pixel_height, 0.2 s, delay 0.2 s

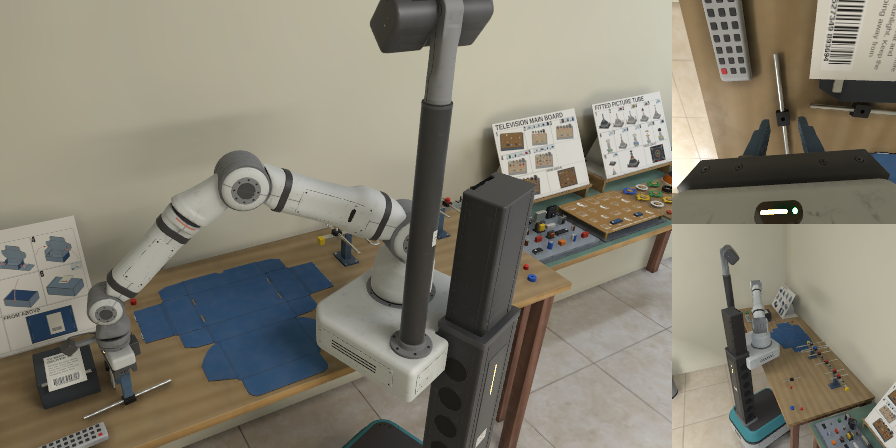R -447 954 944, 0 100 0, -58 0 82, 40. Base. Camera 1003, 1 49 87, 100 -2 0

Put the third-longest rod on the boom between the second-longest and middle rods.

R126391025500498500500 B500500500
